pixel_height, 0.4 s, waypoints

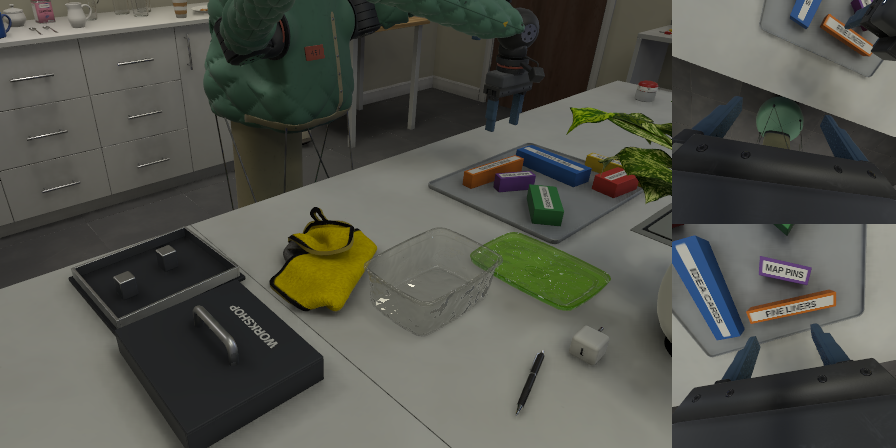R 390 434 1240, 0 100 0, -82 0 -57, 72. L 385 267 1444, 0 100 0, -68 0 -73, 110. Base. Camera 573, 0 50 87, 100 0 0

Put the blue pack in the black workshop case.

R546132096499504499500 L488030306
